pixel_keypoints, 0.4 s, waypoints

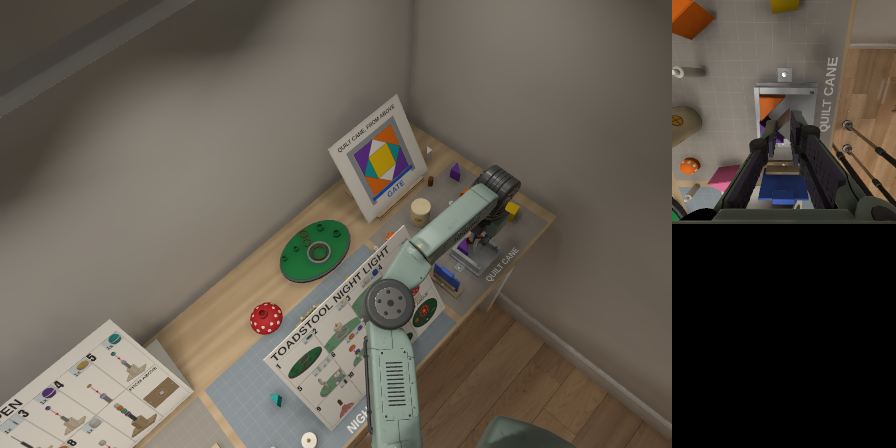R 378 41 1138, 11 50 86, 69 58 -43, 16. Base. Camera 1119, -11 -50 -86

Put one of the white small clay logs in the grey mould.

R647494520635523517643533520 B500500500
